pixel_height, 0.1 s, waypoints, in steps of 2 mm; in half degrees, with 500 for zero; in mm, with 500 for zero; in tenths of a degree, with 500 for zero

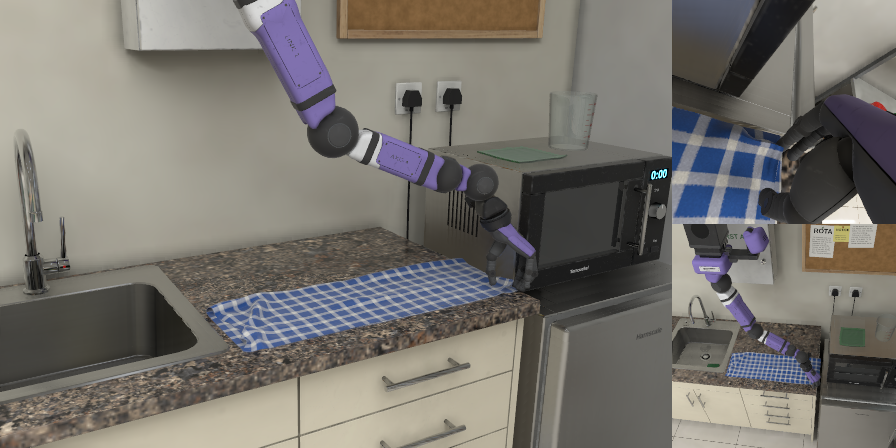R 372 528 1376, -17 98 -4, 98 18 8, 40, tips 15 20 122, 21 75 123, 4 75 123, -13 75 119, -28 77 107. Base. Camera 1451, 0 28 96, 100 -1 0

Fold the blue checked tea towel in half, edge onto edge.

R506280462499500500501t500500500i500500500m500500500r500500500l500500500 B500500500
